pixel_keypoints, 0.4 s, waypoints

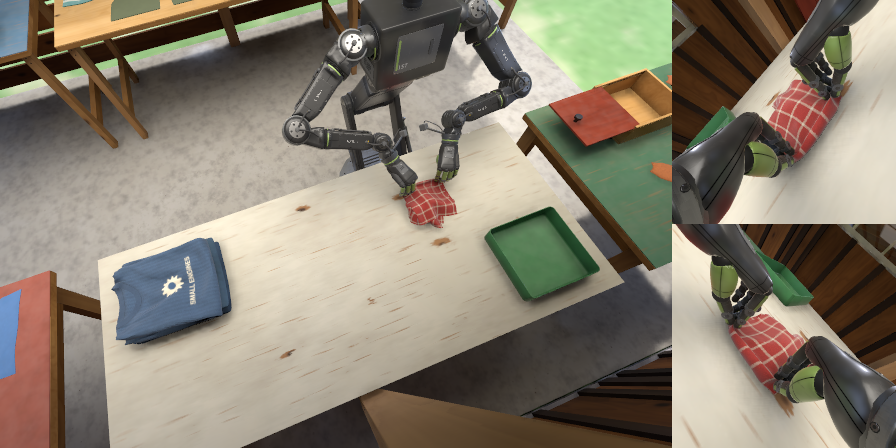R 273 -135 1275, 18 53 83, 70 52 -49, 0, tips 15 38 125, 21 50 126, 4 50 125, -13 47 121, -28 49 110. L 397 -178 1294, 3 58 81, 13 -81 58, 0, tips 15 -40 125, 22 -51 126, 4 -49 125, -12 -47 122, -28 -49 109. Base. Camera 1138, -4 -43 -90

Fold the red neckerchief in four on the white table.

R569414508567443507571447508t502518494i499489496m500496498r500500500l500501500 L606395508598427508599432508t502482494i498511496m500504498r500500500l500500500
